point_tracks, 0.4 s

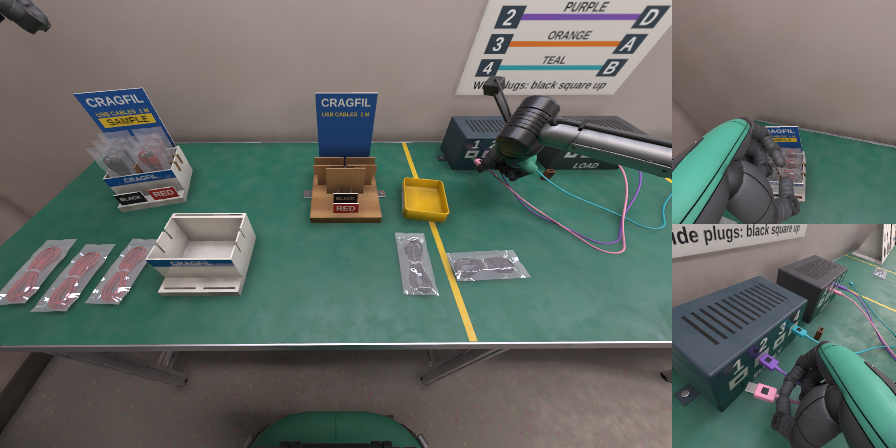R 353 -127 563, -12 28 95, 95 -23 19, 0, tips 18 39 107, 19 51 108, 6 45 63, -10 43 56, -22 42 51. L -336 -226 281, 34 39 86, 63 59 -51, 5, tips 17 -32 107, 18 -61 108, 6 -44 74, -10 -40 66, -22 -39 59. Base. Head 0 35. Camera 388, 0 -65 -76
0: (530.8, 137.1, 0.449)
1: (481.2, 169.8, 0.561)
2: (488.2, 168.2, 0.565)
3: (0.018, 0.039, 0.107)
4: (0.019, 0.051, 0.108)
5: (0.006, 0.045, 0.063)
6: (-0.010, 0.043, 0.056)
7: (-0.022, 0.042, 0.051)
10: (-169.5, -141.9, 0.178)
11: (49.9, 33.1, 0.275)
12: (49.5, 29.4, 0.288)
13: (0.017, -0.032, 0.107)
14: (0.018, -0.061, 0.108)
15: (0.006, -0.044, 0.074)
16: (-0.010, -0.040, 0.066)
17: (-0.022, -0.039, 0.059)
base: (0.000, 0.000, 0.000)
head: (-0.001, 0.618)

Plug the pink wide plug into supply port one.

0: (529.1, 134.9, 0.453)
1: (480.3, 167.4, 0.566)
2: (487.4, 165.8, 0.570)
3: (0.019, 0.049, 0.101)
4: (0.022, 0.041, 0.101)
7: (-0.021, 0.041, 0.051)
10: (-169.4, -141.7, 0.178)
11: (49.9, 33.2, 0.275)
12: (49.5, 29.4, 0.288)
13: (0.018, -0.032, 0.106)
14: (0.018, -0.062, 0.108)
16: (-0.010, -0.041, 0.066)
17: (-0.021, -0.039, 0.059)
